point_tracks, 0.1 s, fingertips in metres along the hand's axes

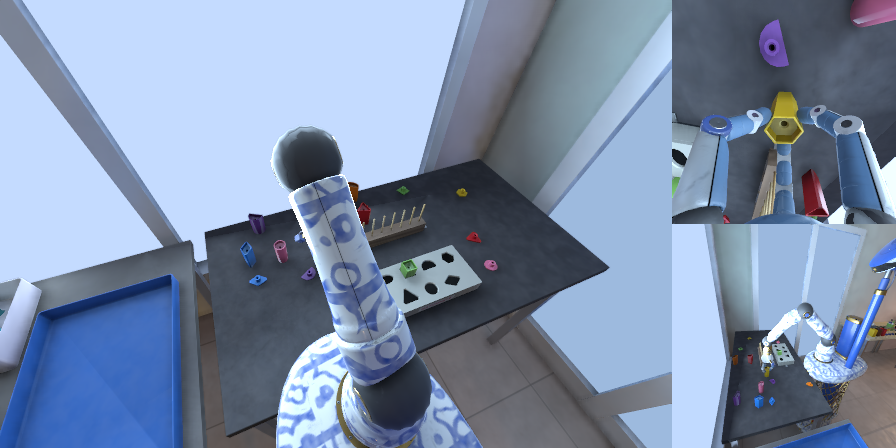R -28 78 902, 0 66 75, -10 -75 66, 33, tips 0 -25 146, 21 12 146, -21 12 146. Base. Camera 803, 0 -66 -75
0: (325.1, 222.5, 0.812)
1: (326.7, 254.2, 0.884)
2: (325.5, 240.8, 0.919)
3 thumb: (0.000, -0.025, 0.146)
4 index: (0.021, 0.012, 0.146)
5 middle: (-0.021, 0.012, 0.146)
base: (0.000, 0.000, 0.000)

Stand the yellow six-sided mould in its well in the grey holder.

0: (326.2, 221.0, 0.806)
1: (327.6, 251.0, 0.884)
2: (326.7, 241.6, 0.909)
3 thumb: (0.000, -0.016, 0.143)
4 index: (0.011, 0.006, 0.141)
5 middle: (-0.011, 0.007, 0.141)
